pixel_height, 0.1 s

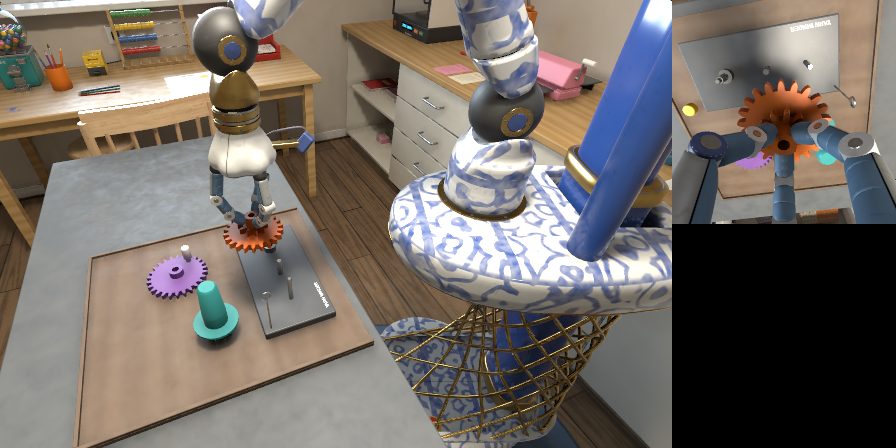R -130 379 491, -1 100 -1, -28 -1 -96, 14, tips 0 -15 146, 13 7 145, -13 8 146. Base. Camera 570, 0 63 78, 100 0 0

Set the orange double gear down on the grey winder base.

R268211177501500499501t500524486i470484477m529482477 B500500500
